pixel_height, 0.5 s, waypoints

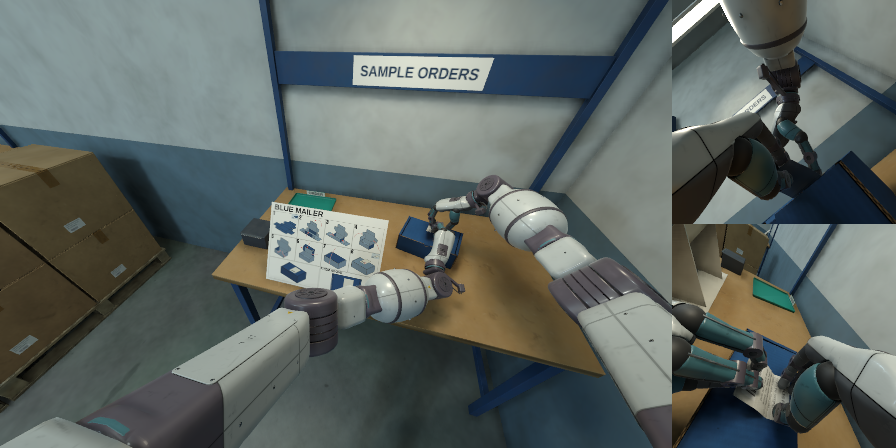R 442 623 724, 0 100 0, -73 0 68, 24, tips 22 36 153, 30 80 154, 6 80 154. L 406 604 662, 19 38 90, -21 92 -34, 0, tips 21 -47 153, 30 -64 155, 6 -65 153. Base. Head 3 40. Camera 727, 0 64 77, 100 0 0

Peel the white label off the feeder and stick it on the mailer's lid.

R438228094500500500500t500500500i500500500m500500500 L437232123t500500500i500500500m500501500 B500500500
